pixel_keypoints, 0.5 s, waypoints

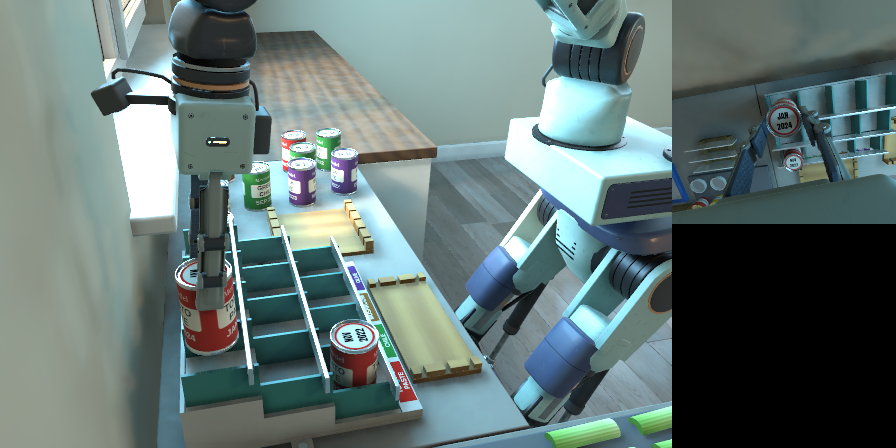R -128 46 562, -13 88 46, -31 -47 83, 53. Base. Camera 1299, 0 -88 -48

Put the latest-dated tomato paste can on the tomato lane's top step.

R378466542379649549371598527 B500500500
